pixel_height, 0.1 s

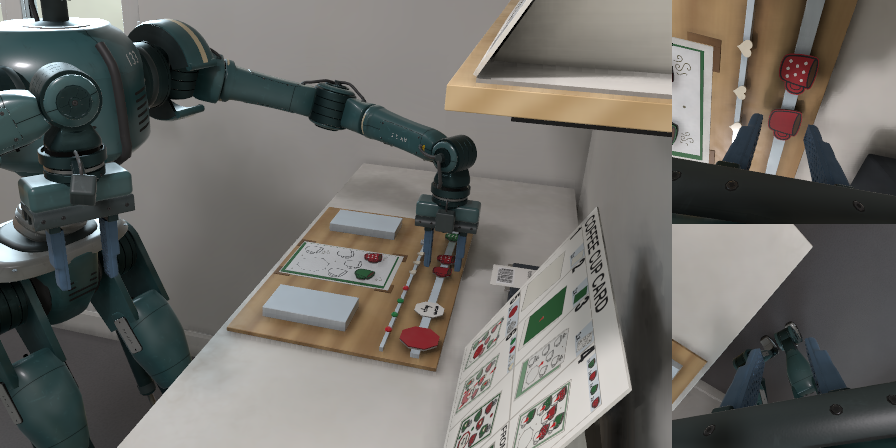R -281 368 695, -1 100 0, -78 -1 -63, 45. L 217 546 1111, 0 100 -1, 96 0 -29, 46. Base. Camera 588, 1 39 92, 100 -3 0

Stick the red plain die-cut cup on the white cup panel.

R086271220 L442263035500500500500 B500500500
